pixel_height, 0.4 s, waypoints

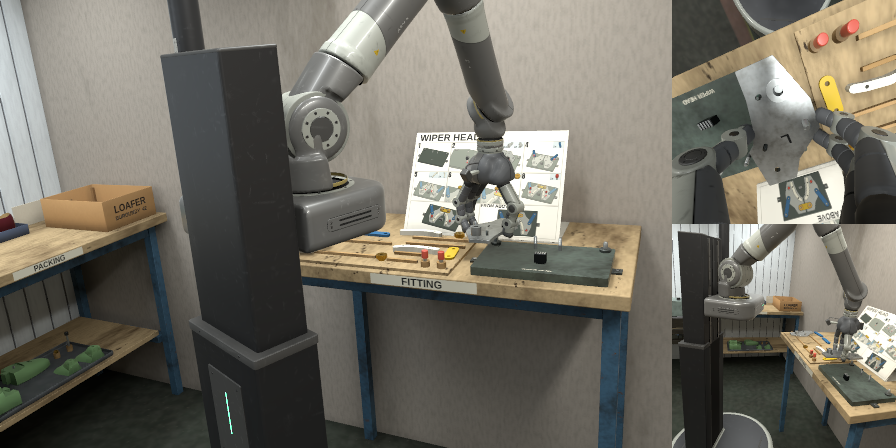R 329 431 1402, -2 100 2, -62 -2 78, 76, tips 0 -51 176, 30 48 178, 0 49 178, -30 95 176. Base. Camera 523, -2 27 96, 100 9 0

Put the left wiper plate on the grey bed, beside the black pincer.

R516227085500500500485t500537491i500470494m500470494r500501499 B500500500
